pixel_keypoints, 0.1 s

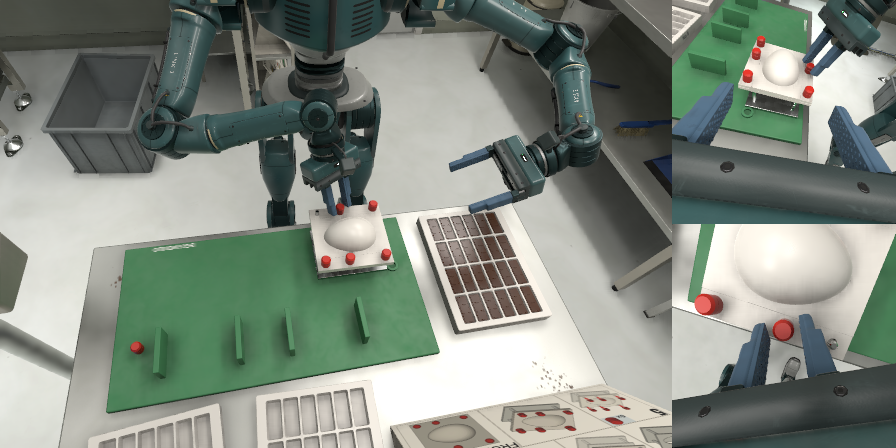R 6 -40 819, 17 77 62, -77 50 -41, 29. L 242 -71 732, -93 33 16, -21 -83 52, 90. Base. Camera 759, 6 -55 -83

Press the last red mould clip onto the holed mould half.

R491386477512454480491472477
